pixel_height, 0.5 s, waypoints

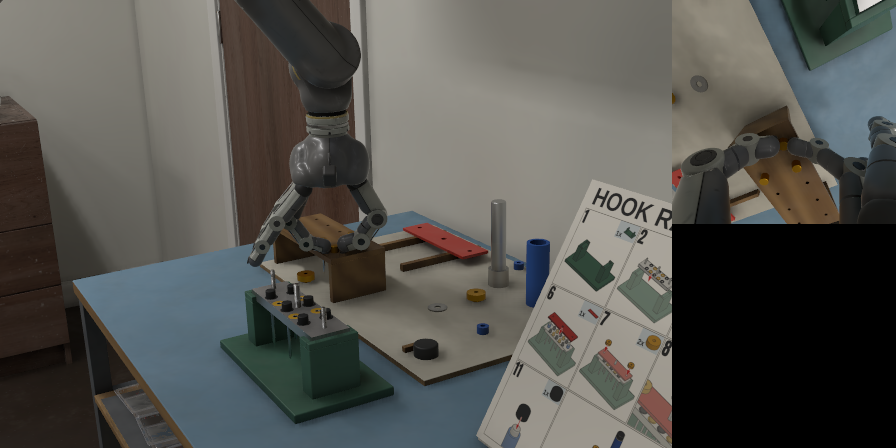R -25 461 1310, 0 100 0, -100 0 4, 8, tips 0 -17 157, 30 112 167, 0 14 160, -30 112 167. Base. Camera 540, -2 31 95, 100 5 0

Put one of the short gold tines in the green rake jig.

R331215132500500500492t500503499i500492505m500497498r500488506
